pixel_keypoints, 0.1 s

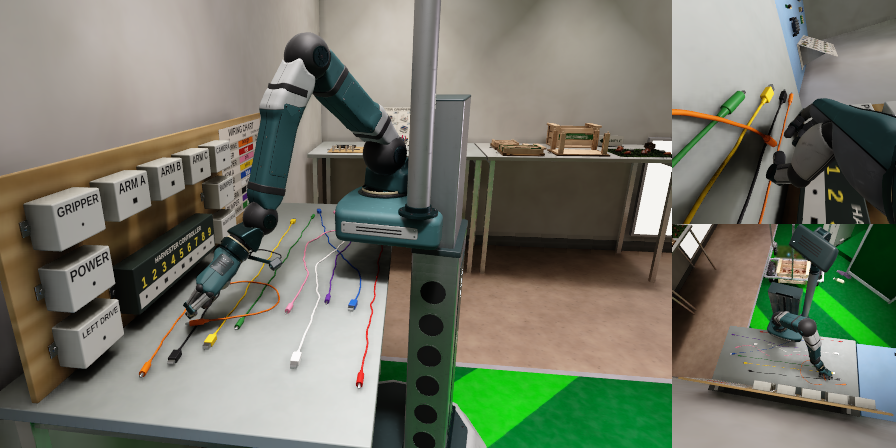R -289 183 947, -53 78 33, -25 23 -94, 15, tips 17 26 106, 17 68 107, 6 44 74. Base. Camera 491, -1 -95 -31

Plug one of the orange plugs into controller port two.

R384580500364637503353649497t500500500i500500500m499500499 B500500500
